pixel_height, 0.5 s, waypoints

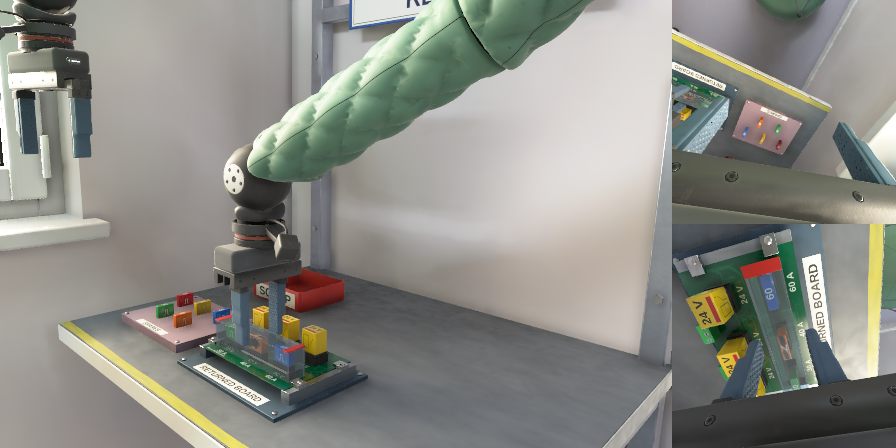R -100 274 698, 0 100 0, -71 0 -70, 45. L -373 31 722, 0 100 0, -85 0 53, 110. Camera 342, 0 18 98, 100 -1 0

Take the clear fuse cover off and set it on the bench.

R259339054500500500500 L053146311500500500500
